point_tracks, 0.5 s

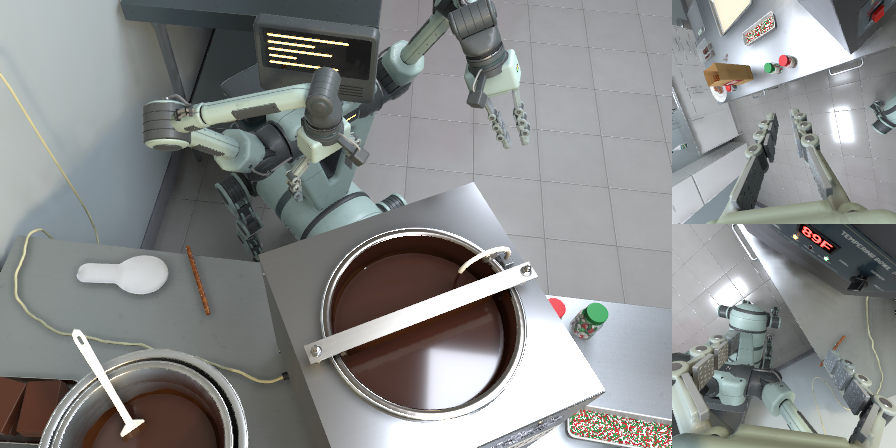R -23 -82 1157, -1 52 85, -79 52 -33, 116. L 329 -163 1104, 44 68 58, -86 13 50, 20. Camera 2200, 1 -52 -85
0: (322.8, 141.0, 1.054)
1: (350.6, 163.4, 1.179)
2: (294.8, 198.5, 1.134)
10: (494.3, 81.1, 1.034)
11: (502.4, 136.7, 1.114)
12: (524.2, 132.1, 1.094)

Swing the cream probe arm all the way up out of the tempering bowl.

0: (322.8, 141.3, 1.054)
1: (350.6, 163.7, 1.179)
2: (294.7, 198.8, 1.135)
10: (479.6, 87.1, 0.989)
11: (500.0, 149.9, 1.044)
12: (518.4, 147.4, 1.010)
